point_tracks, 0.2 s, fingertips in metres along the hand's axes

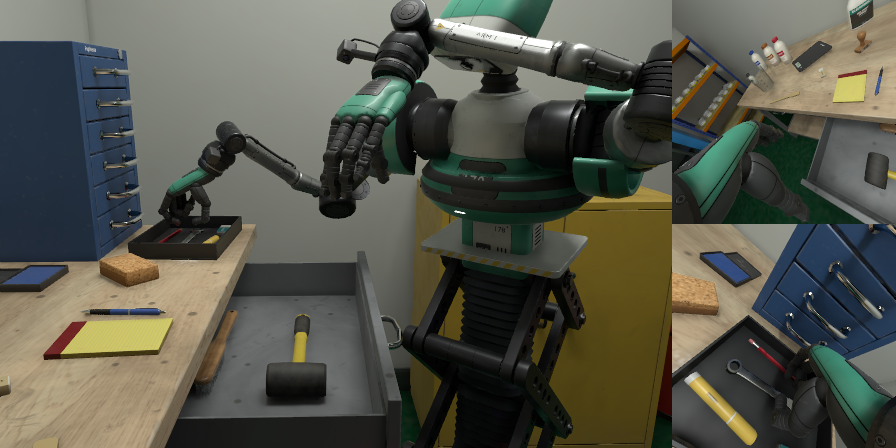R -330 6 1208, 0 97 25, -100 0 0, 13, tips 17 27 106, 17 67 108, 7 43 75, -10 40 66, -21 39 60. L 29 -56 714, 0 97 25, 63 -19 75, 96, tips 15 12 123, 21 -106 124, 4 -106 125, -13 -107 122, -28 -104 102. Camera 493, 0 -97 -25
0: (182.1, 171.9, 1.178)
1: (193.5, 225.6, 1.208)
2: (178.4, 225.6, 1.208)
3 thumb: (0.017, 0.027, 0.106)
4 index: (0.017, 0.067, 0.108)
5 middle: (0.007, 0.043, 0.075)
6 ring: (-0.010, 0.040, 0.066)
7 little: (-0.021, 0.039, 0.060)
10: (357.4, 85.5, 0.684)
11: (381.7, 174.4, 0.757)
12: (328.7, 186.4, 0.670)
13 thumb: (0.015, 0.012, 0.123)
14 index: (0.021, -0.106, 0.124)
15 middle: (0.004, -0.106, 0.125)
16 ring: (-0.013, -0.107, 0.122)
17 little: (-0.028, -0.104, 0.102)

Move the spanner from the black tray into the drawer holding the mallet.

0: (182.8, 181.2, 1.184)
1: (194.2, 234.4, 1.214)
2: (179.0, 234.4, 1.214)
3 thumb: (0.017, 0.026, 0.106)
5 middle: (0.006, 0.043, 0.075)
